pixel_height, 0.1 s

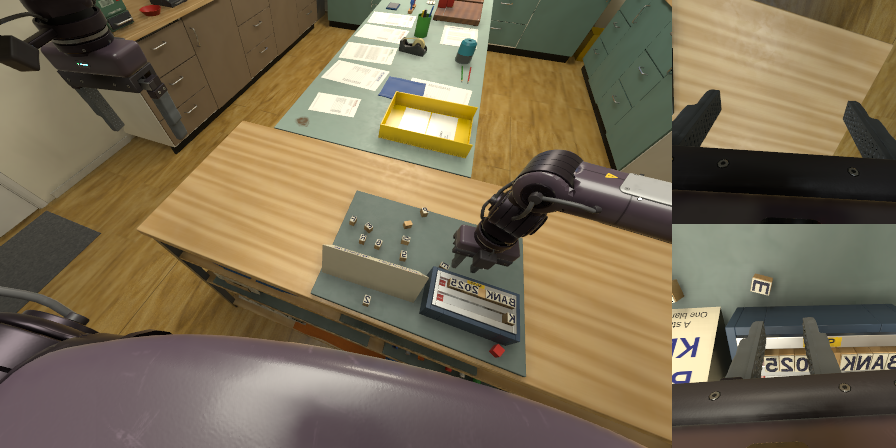R 307 554 253, 1 100 0, 95 -1 -30, 33. L -320 262 374, 0 100 0, -98 0 19, 110. Base. Camera 659, 0 83 56, 100 0 0

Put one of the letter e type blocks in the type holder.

R452258086500534501500 L145125397 B500500500
